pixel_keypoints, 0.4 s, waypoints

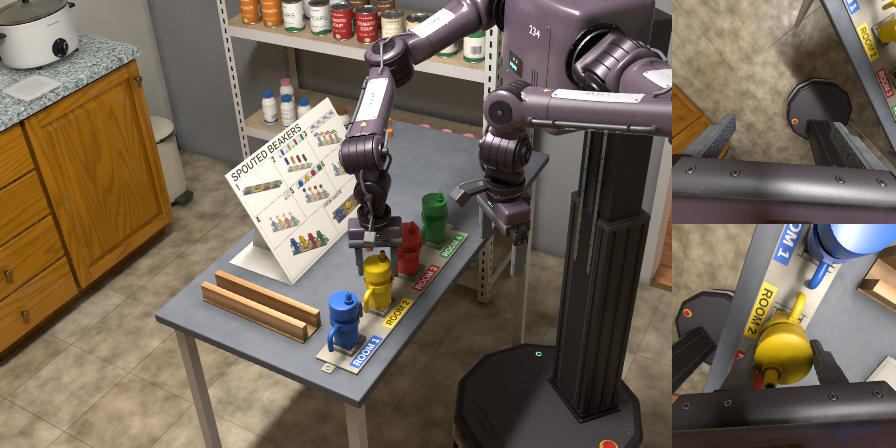R 88 95 1703, 7 81 58, -100 4 8, 59. L 296 47 1426, 8 81 58, -30 -53 79, 110. Base. Camera 1183, -8 -81 -58

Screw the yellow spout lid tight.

R537497500551576488530553511 L665454500 B500500500
